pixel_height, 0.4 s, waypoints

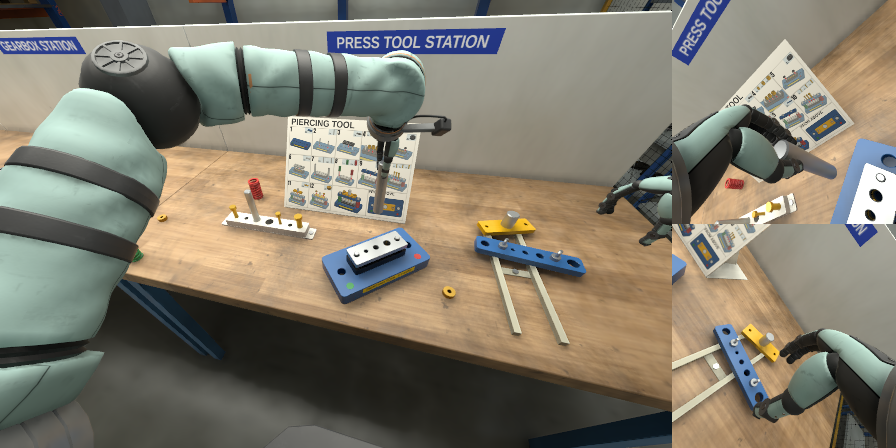R 498 295 302, 1 100 1, -2 -1 100, 64, tips 13 1 104, 20 77 105, 5 78 105. L 95 263 453, 0 100 -1, -5 -1 -100, 16, tips 12 -23 104, 20 -51 106, 5 -52 105. Base. Camera 517, -2 68 73, 100 3 0

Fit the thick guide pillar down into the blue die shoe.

R625222222500500500501t500500500i500500500m500500500 L414195196500489500485t504478492i498513495m500510495 B500500500
